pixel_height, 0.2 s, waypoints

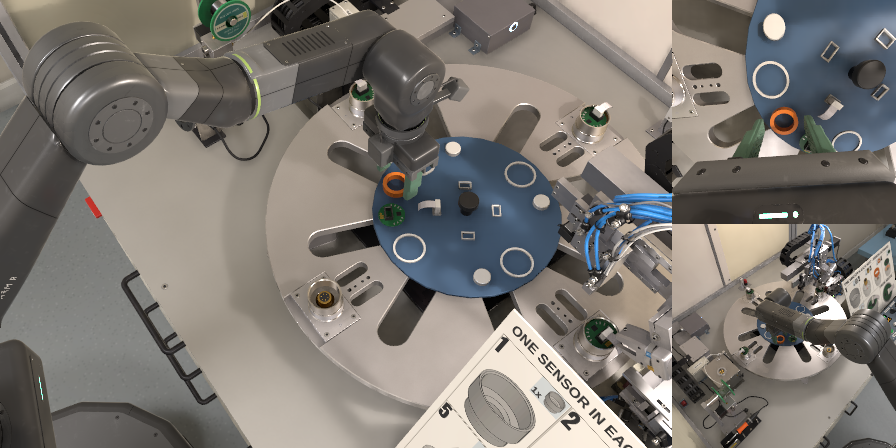R 67 846 581, 0 100 1, 58 1 -81, 54. Base. Camera 877, -2 86 51, 100 3 0

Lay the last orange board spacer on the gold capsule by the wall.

R397178026499501500500 B500500500
